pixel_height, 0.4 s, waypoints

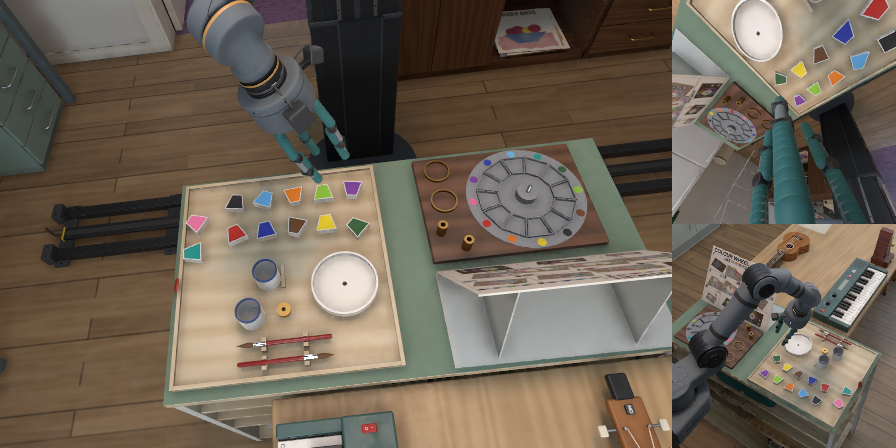R -65 641 501, 32 95 2, -94 32 -9, 56. Base. Camera 880, -6 87 50, 100 7 0

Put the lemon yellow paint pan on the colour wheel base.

R328189140500500500500
